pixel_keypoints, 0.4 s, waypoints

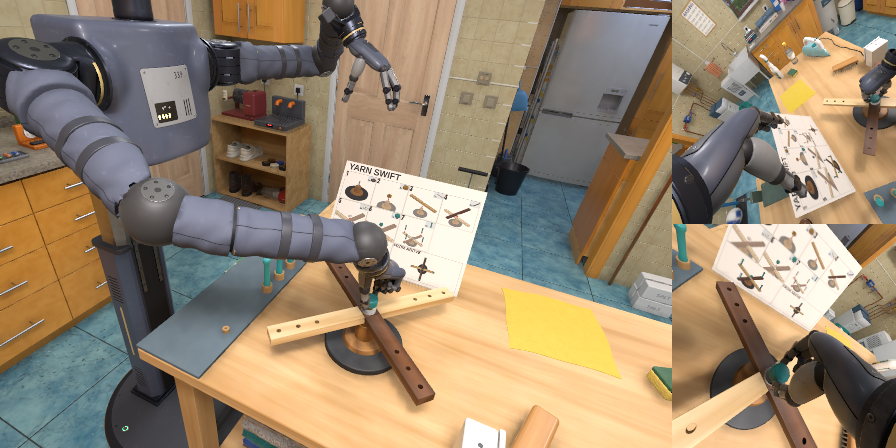R 75 158 771, -9 87 49, 55 -37 75, 15, tips 14 26 124, 16 67 125, 6 44 71, -10 40 63, -21 39 57. L 78 -297 874, -9 86 49, -91 -27 30, 96, tips 15 12 123, 21 -106 124, 4 -106 125, -13 -107 122, -28 -104 102. Base. Camera 648, 8 -86 -50

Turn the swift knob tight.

R541538499529609512538606488t503515497i501485496m500500495r500500495l500501496 L538234500 B500500500
